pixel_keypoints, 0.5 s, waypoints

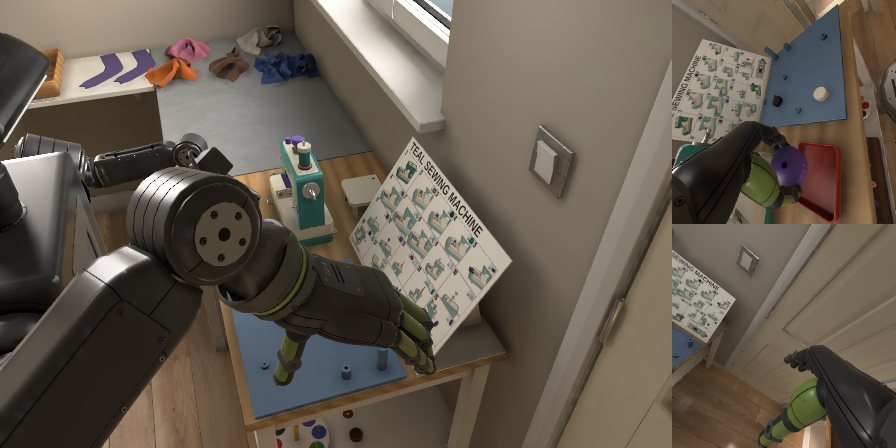R 11 119 509, 1 77 64, 96 -20 22, 96, tips 15 -12 123, 21 106 124, 4 106 125, -13 107 122, -28 104 102. L -209 14 1305, 10 58 81, -83 -40 40, 51, tips 15 -13 124, 24 -79 125, 6 -79 125, -10 -43 56, -22 -42 51. Base. Camera 930, -1 -77 -64

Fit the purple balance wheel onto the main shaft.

R511552500 L415489444419501458443508471t502475495i499513498m500514496r500500500l500500500 B500500500
